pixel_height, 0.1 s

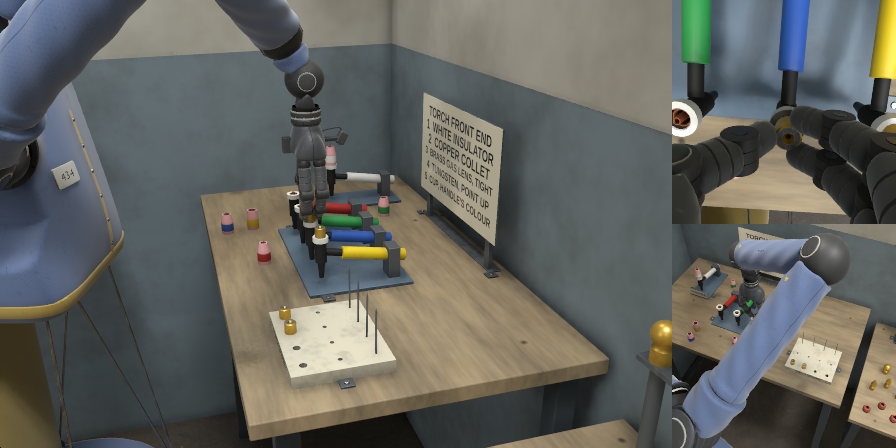R -66 473 1272, 0 100 0, 27 0 -96, 7, tips 0 -16 176, 15 13 178, -15 13 178. Base. Camera 611, -1 37 93, 100 2 0

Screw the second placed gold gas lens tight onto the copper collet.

R309207138500549500493t500513494i500491496m500489496 B500500500
